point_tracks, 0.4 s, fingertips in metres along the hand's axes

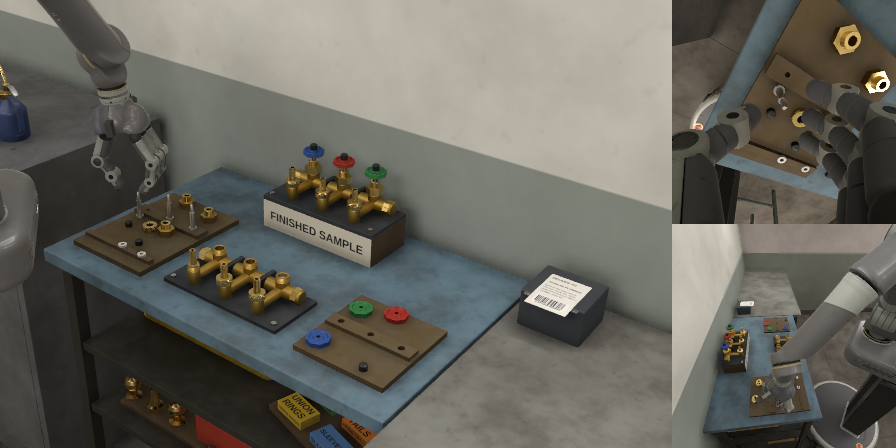R -422 -94 1860, 12 88 46, 98 -4 -17, 40, tips 0 -35 176, 30 29 178, 0 29 178, -30 28 178. Base. Camera 917, 2 -88 -48
0: (120.4, 124.5, 1.805)
1: (119.7, 178.8, 1.865)
2: (147.1, 177.3, 1.855)
3 thumb: (0.000, -0.035, 0.176)
4 index: (0.030, 0.029, 0.178)
5 middle: (0.000, 0.029, 0.178)
6 ring: (-0.030, 0.028, 0.178)
base: (0.000, 0.000, 0.000)

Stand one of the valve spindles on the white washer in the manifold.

0: (120.6, 124.9, 1.804)
1: (121.8, 179.0, 1.863)
2: (145.3, 177.8, 1.855)
3 thumb: (0.000, -0.029, 0.176)
4 index: (0.030, 0.026, 0.178)
5 middle: (0.000, 0.026, 0.178)
6 ring: (-0.030, 0.025, 0.178)
